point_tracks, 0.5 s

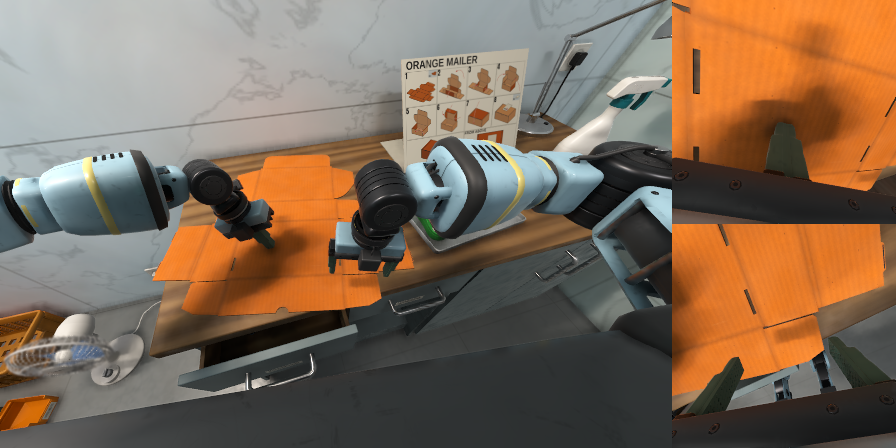R 48 91 457, -7 61 79, 100 7 3, 100. L -168 47 561, 32 60 74, 95 -25 -21, 0. Base. Head -8 50. Camera 482, 0 -64 -77
0: (369.9, 233.4, 0.362)
1: (329.3, 265.6, 0.455)
2: (387.7, 269.2, 0.459)
10: (237.3, 211.4, 0.472)
11: (271.5, 240.9, 0.559)
12: (264.4, 242.7, 0.563)
base: (0.000, 0.000, 0.000)
head: (-0.139, 0.873)

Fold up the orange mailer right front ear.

0: (366.7, 239.5, 0.384)
1: (328.6, 269.5, 0.476)
2: (384.5, 272.8, 0.480)
10: (237.3, 212.8, 0.481)
11: (271.1, 241.5, 0.568)
12: (263.9, 243.3, 0.572)
